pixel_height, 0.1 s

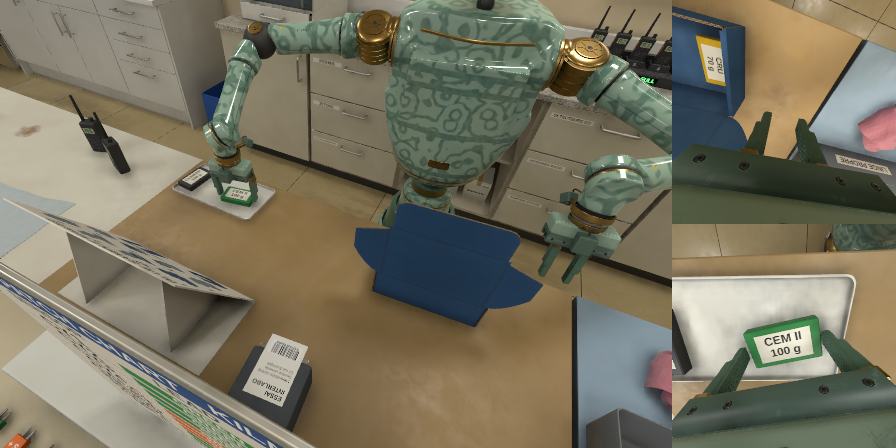R -270 690 786, 1 100 3, 97 -1 -25, 101. L 471 559 419, -10 97 -24, 93 1 -37, 35. Base. Camera 717, 3 72 70, 100 -4 0

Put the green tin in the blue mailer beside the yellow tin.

R237194023500500500500 L554272158500500500501 B500500500
